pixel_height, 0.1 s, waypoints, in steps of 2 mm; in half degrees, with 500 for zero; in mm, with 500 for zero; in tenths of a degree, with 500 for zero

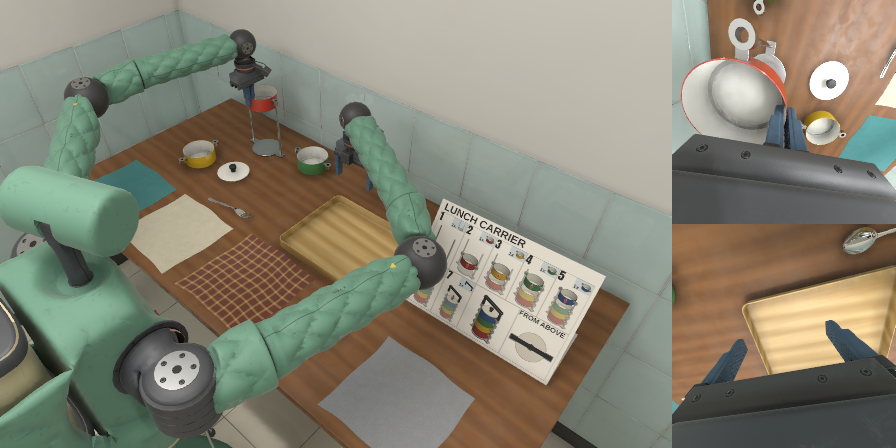R 49 982 1272, 0 100 0, 75 0 -67, 110. L -303 929 1636, 1 100 0, -67 0 -75, 4. Base. Camera 1931, 0 68 74, 100 1 0

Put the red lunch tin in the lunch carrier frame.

R353177474500500500500 L250105494501500501496 B500500500
